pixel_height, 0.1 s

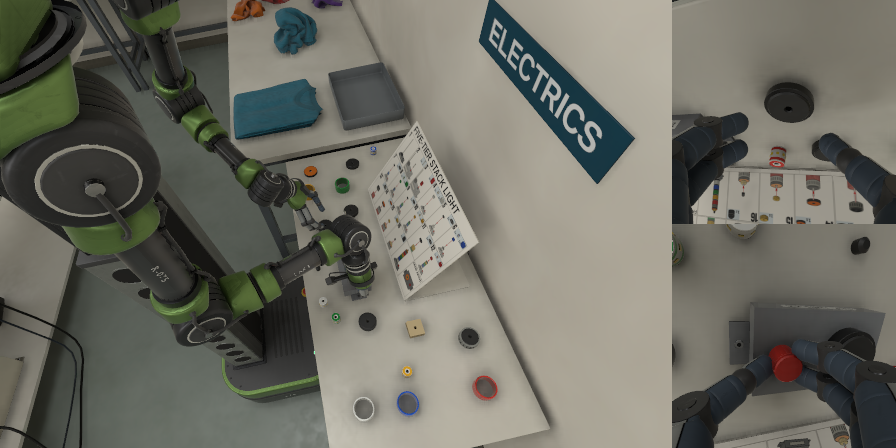R -28 892 412, -10 96 28, -35 -29 89, 13, tips 0 -16 145, 12 15 146, -12 14 147. L -137 886 629, 48 87 -13, 11 8 99, 55, tips 0 36 146, 12 -35 146, -12 -35 146. Base. Camera 947, -8 83 56, 100 9 0

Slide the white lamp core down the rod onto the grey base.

R354278056499562501487t500512496i500493498m500492497 L318216061500500500501t500500500i500501500m500501500 B500500500
